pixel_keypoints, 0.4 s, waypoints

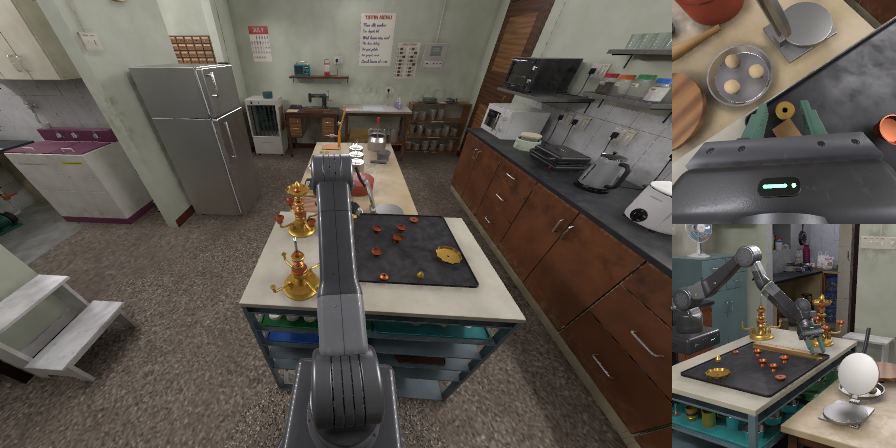R 84 -60 1111, 38 24 89, 83 34 -44, 47. Base. Camera 679, 0 -79 -61

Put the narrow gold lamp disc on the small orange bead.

R509474519511481517522488517 B500500500
